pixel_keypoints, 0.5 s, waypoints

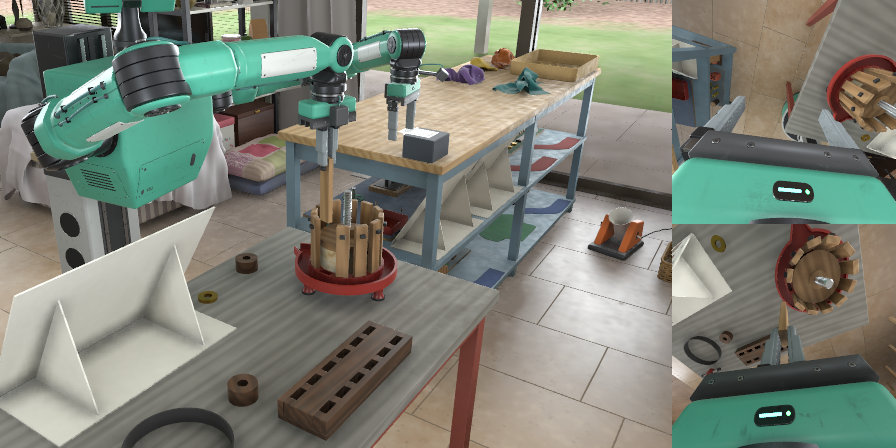R -19 -131 1335, -2 91 40, 76 -25 60, 11. L 164 -236 1665, -2 92 40, -44 35 -83, 110. Base. Camera 768, 2 -91 -41

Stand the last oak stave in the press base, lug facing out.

R490385553486467554492464550 L567286499554368499573349499 B500500500
